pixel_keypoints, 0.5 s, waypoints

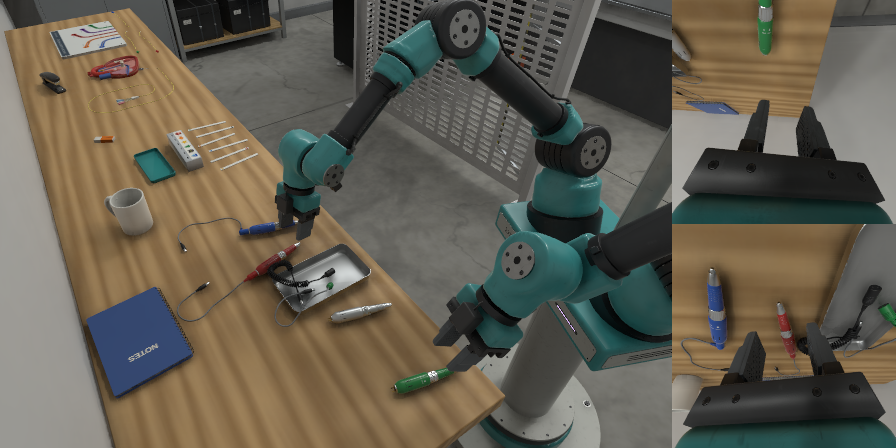R -96 7 1045, -14 83 54, 71 46 -53, 52. L 180 196 692, -47 74 47, 31 64 -70, 35. Camera 783, -1 -74 -67

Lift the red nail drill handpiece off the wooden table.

R457453509444510505461529511 L665611500
